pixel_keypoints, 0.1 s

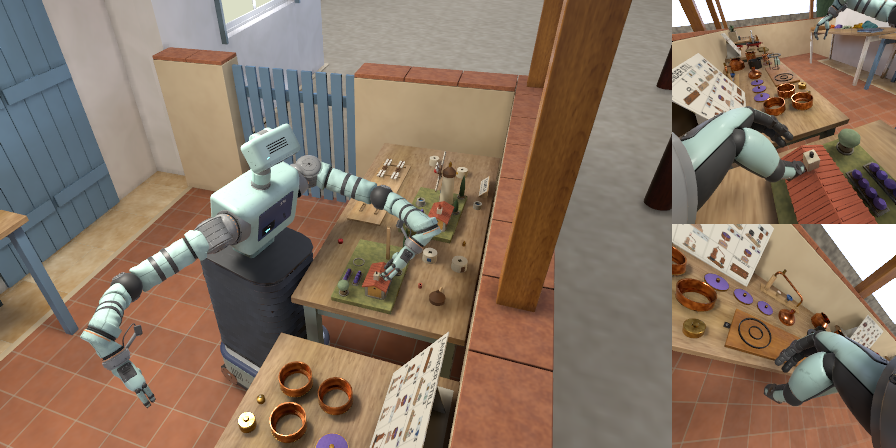R -490 443 1214, 10 77 63, 64 43 -64, 27, tips 13 19 104, 20 59 105, 5 59 105. L 167 160 1587, -54 52 66, 29 -62 73, 31, tips 13 -18 105, 21 -61 106, 5 -61 105. Base. Camera 1231, -4 -80 -60

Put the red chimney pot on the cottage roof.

R293714500306743502315764498t500500500i500500500m500500500 L575538496554555497552577493t500500500i500500500m500500500 B500500500
